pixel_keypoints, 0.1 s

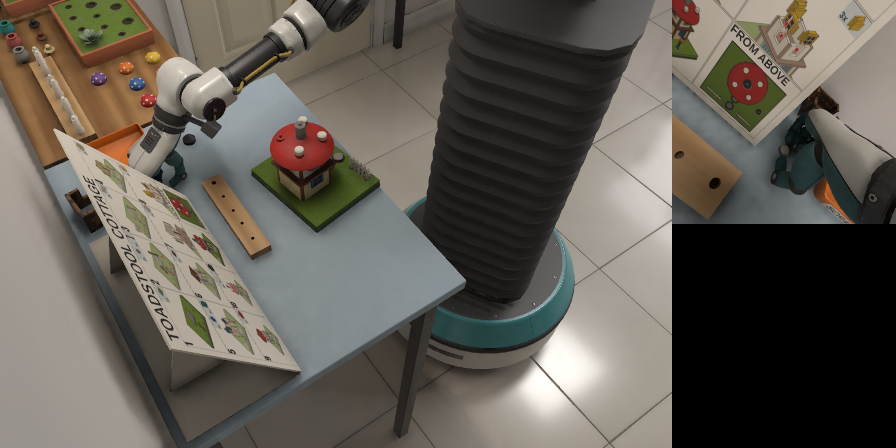R -328 -62 1163, 2 60 80, -72 56 -40, 13, tips 17 27 107, 17 67 107, 6 43 74, -10 41 66, -22 39 59. Base. Camera 1684, -2 -60 -80

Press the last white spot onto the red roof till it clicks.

R313386501336444500324456502t500505500i500496501m500500500r500500499l500500500 B500500500
